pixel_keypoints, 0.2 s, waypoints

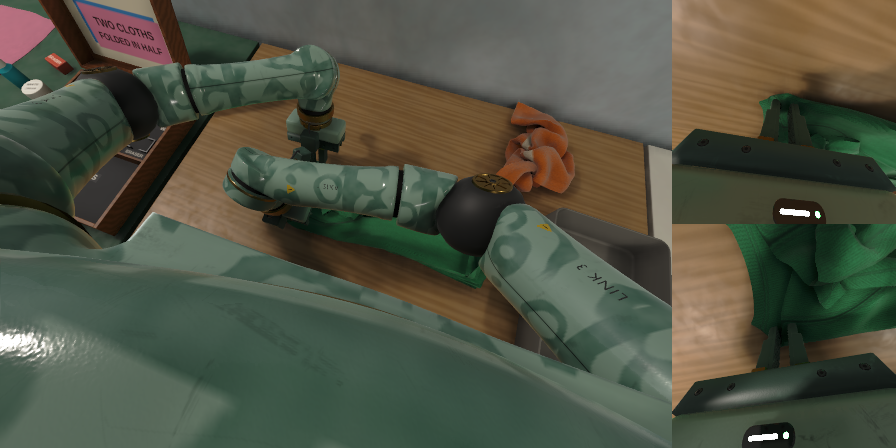R -88 -19 584, 11 21 97, 94 29 -17, 13. L -43 -137 630, -3 55 83, 94 29 -16, 13. Base. Head 20 69. Camera 554, 0 -36 -93

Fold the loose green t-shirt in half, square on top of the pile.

R443461505455483503465489505 L480346506486415505476410504 B500500500
